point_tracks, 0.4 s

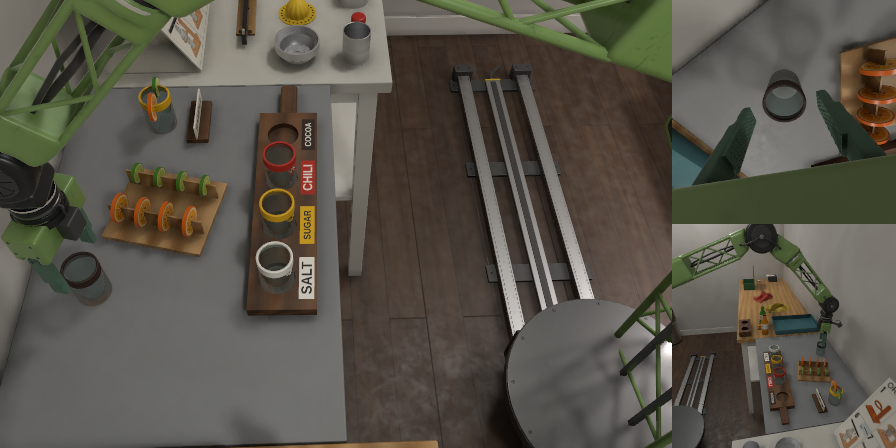R -379 55 912, -1 57 82, 22 -80 55, 76. Base. Camera 881, 1 -56 -83
0: (42.7, 213.1, 0.813)
1: (58.8, 289.6, 0.886)
2: (88.3, 233.9, 0.939)
base: (0.000, 0.000, 0.000)

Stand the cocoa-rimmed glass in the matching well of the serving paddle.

0: (47.0, 217.8, 0.823)
1: (62.1, 293.1, 0.895)
2: (91.2, 237.9, 0.949)
